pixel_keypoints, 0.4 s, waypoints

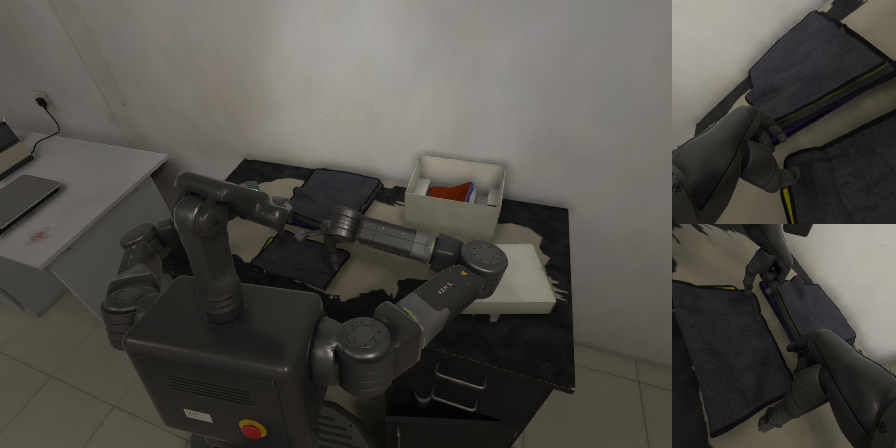R -15 76 1080, 2 72 69, -23 -67 70, 71, tips 15 -12 123, 15 104 124, 6 43 74, -10 40 66, -22 39 60. L -159 5 1205, 9 72 69, -37 67 -65, 24, tips 15 -20 124, 15 -74 125, 7 -44 74, -10 -40 66, -22 -39 59. Base. Camera 870, -10 -71 -70

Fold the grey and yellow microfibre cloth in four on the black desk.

R493492500497558497490519503t500500500i500502500m500500500r500500500l500500500 L445465519448516516455500520t500500500i500500500m500500499r500500499l500500500 B500500500
